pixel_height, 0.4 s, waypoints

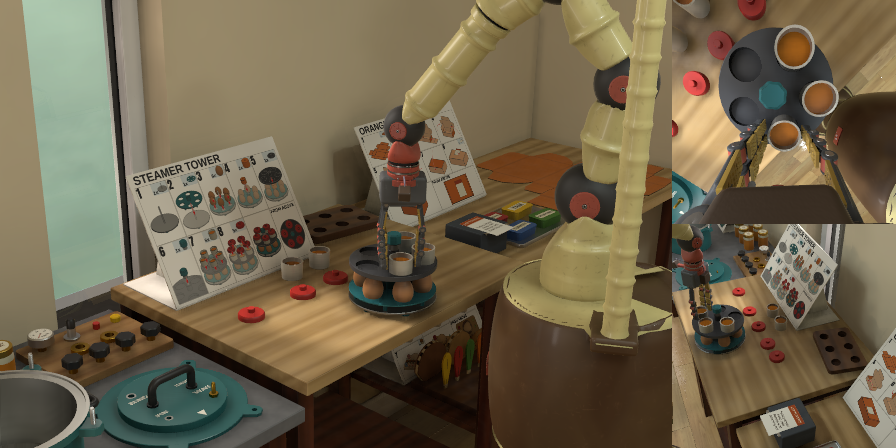R 135 802 1896, 0 100 0, 100 0 2, 56. Base. Camera 928, 0 36 93, 100 0 0

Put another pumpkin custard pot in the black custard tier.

R398234171500497500505 B500500500
